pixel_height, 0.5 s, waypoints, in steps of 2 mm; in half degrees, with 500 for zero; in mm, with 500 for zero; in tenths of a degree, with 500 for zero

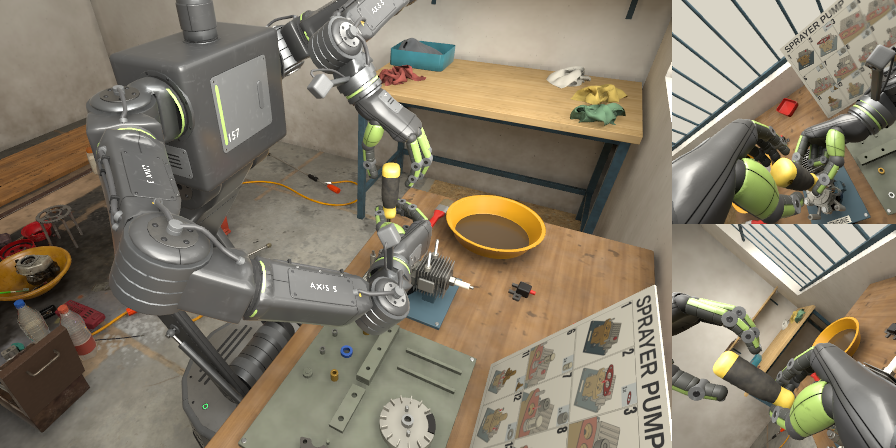R 88 439 630, -33 0 95, 95 1 33, 15, tips 15 29 124, 24 58 126, 6 59 125, -10 43 56, -22 41 51. L 87 366 626, 0 100 0, -92 0 39, 49, tips 15 -15 124, 22 -79 125, 3 -79 125, -13 -78 122, -27 -81 110. Base. Camera 1476, -1 60 80, 100 2 0

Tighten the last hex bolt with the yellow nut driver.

R390207518500500500487t504527489i498484493m500487493r500500500l500500500 L391177552499524500499t500501500i500499500m500499500r500500500l500500500 B500500500
